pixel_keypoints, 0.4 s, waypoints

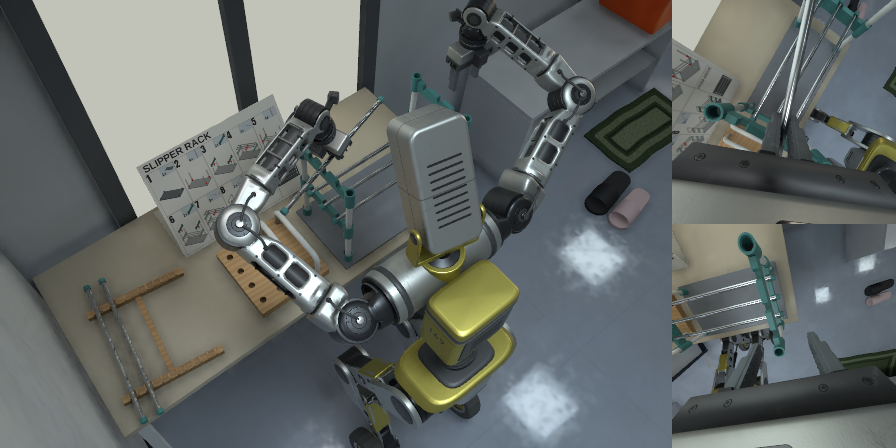R 319 -362 1602, 0 53 85, 79 -52 33, 64. L -2 -172 1550, 23 26 94, 82 46 -33, 11. Base. Camera 1573, 0 -53 -85

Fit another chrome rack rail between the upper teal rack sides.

R634227500614294500638272500 L534308540546349535542341534
